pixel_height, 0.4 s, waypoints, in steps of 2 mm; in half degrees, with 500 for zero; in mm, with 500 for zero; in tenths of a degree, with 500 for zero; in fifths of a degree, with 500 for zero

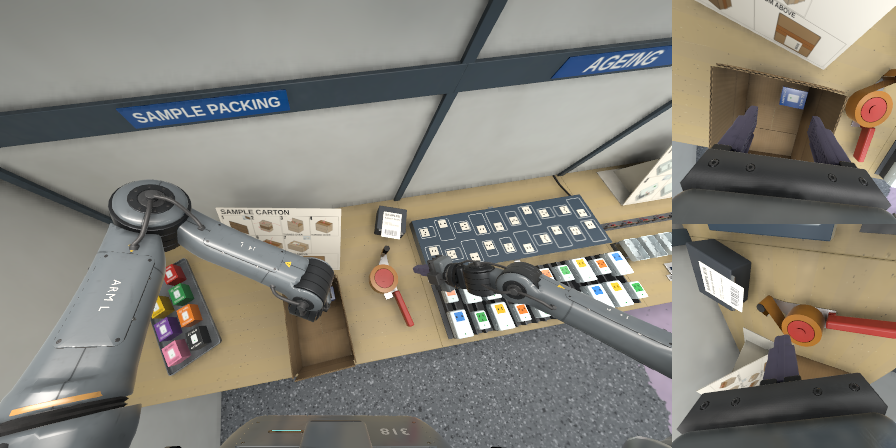R 277 749 154, -41 86 30, 34 45 -82, 0. L -65 718 67, -2 99 15, 97 -2 24, 71. Base. Head 0 67. Camera 1732, 0 92 39, 100 0 0

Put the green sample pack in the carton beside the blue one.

R417268491500500500500 L275288515495453505507 B500500500
